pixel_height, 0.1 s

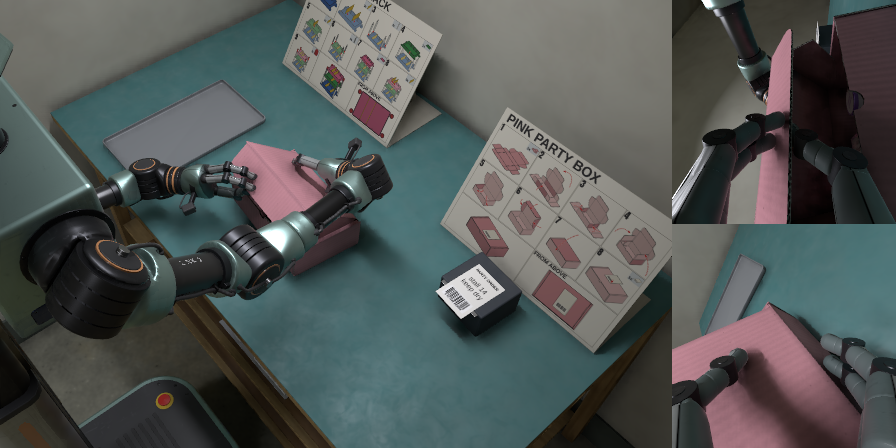R -49 1131 1036, -49 61 62, 77 64 -2, 71, tips 0 -44 145, 12 43 147, -12 46 147. L -176 1084 955, 97 -14 -20, 17 98 11, 0, tips 0 6 144, 12 -7 146, -12 -14 145. Base. Camera 1231, 0 79 62, 100 0 0

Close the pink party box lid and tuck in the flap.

R312171099499500501498t500500500i500500500m500495499 L257184137509499488500t500483491i500514493m500512495 B500500500
